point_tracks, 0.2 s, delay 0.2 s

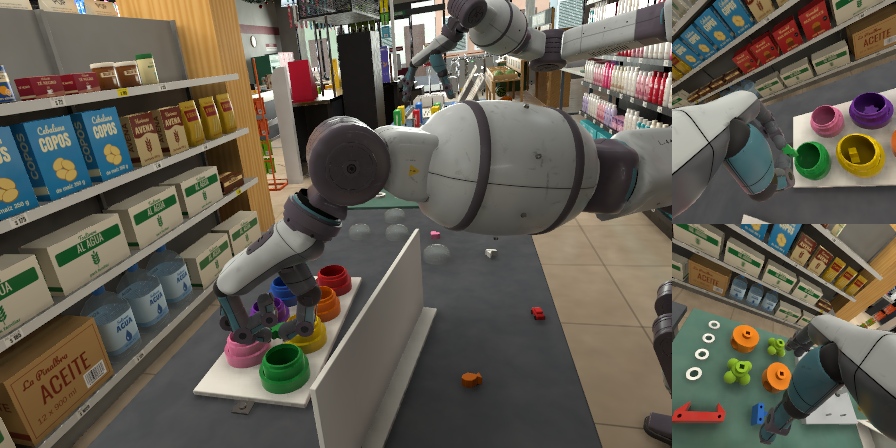R 279 -392 1310, 12 93 35, -80 -12 58, 119, tips 21 -14 152, 30 130 154, 6 130 155. L -78 148 540, 13 93 35, 99 -15 4, 2, tips 24 -40 134, 28 -69 136, 9 -56 79. Base. Camera 402, -12 -93 -35
0: (425.1, 51.7, 1.268)
1: (448.8, 92.6, 1.270)
2: (406.3, 95.2, 1.351)
3: (0.021, -0.014, 0.152)
4: (0.030, 0.130, 0.154)
5: (0.006, 0.130, 0.155)
10: (254.2, 255.0, 0.498)
11: (281.3, 340.2, 0.540)
12: (264.1, 342.9, 0.539)
13: (0.024, -0.040, 0.134)
14: (0.028, -0.069, 0.136)
15: (0.009, -0.056, 0.079)
base: (0.000, 0.000, 0.000)

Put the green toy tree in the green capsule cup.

0: (425.3, 51.6, 1.268)
1: (449.0, 92.5, 1.270)
2: (406.4, 95.1, 1.351)
10: (258.1, 279.7, 0.523)
11: (282.0, 359.7, 0.565)
12: (266.6, 361.9, 0.565)
13: (0.025, -0.047, 0.131)
14: (0.029, -0.062, 0.133)
